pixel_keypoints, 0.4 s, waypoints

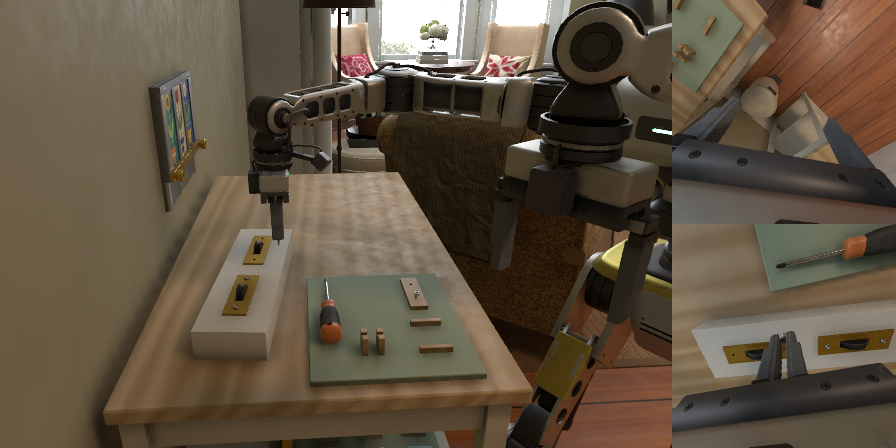R -105 13 927, 1 92 38, 9 38 -92, 8. L 206 52 480, 0 92 39, 59 31 -74, 110. Base. Camera 483, 0 -92 -39

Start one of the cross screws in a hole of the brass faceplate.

R412430514416520510416527518 L740396500787626500660545500 B500500500
